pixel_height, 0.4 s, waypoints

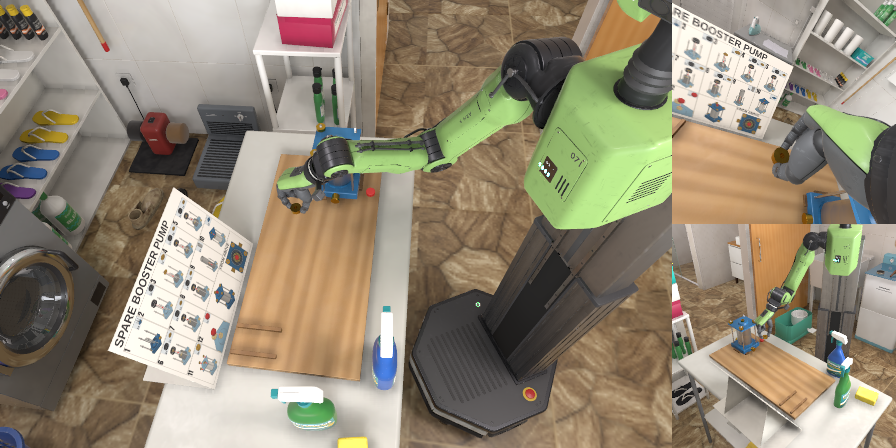R -158 921 645, -3 100 -8, -92 0 40, 11, tips 15 29 124, 15 66 125, 7 45 63, -10 43 56. Base. Camera 1169, -6 84 54, 100 7 0

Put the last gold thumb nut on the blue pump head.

R295197266501507501489t501510497i501491498m500500500r500500500
